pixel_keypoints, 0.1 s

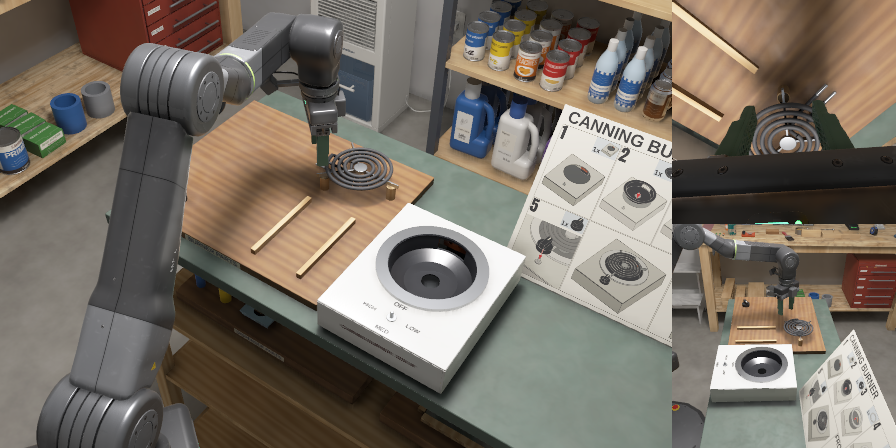R -30 -140 1364, -1 72 70, -17 -69 71, 56. Base. Camera 964, 1 -72 -70

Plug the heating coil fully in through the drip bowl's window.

R482308503485401510481377495 B500500500
